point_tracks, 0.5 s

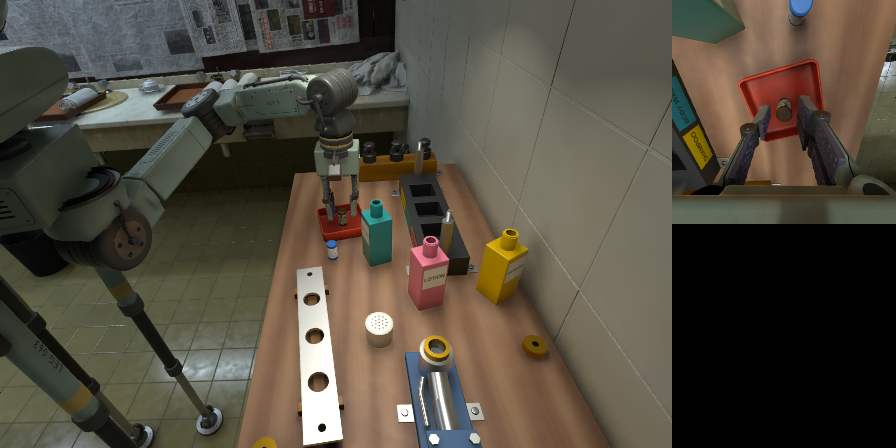R 13 -34 768, 8 80 60, -99 1 11, 34. Camera 482, -8 -80 -60
0: (336.9, 156.7, 0.697)
1: (353.7, 206.9, 0.765)
2: (328.7, 207.4, 0.772)

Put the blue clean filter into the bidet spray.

0: (329.7, 130.6, 0.623)
1: (349.6, 190.9, 0.686)
2: (320.7, 187.3, 0.705)
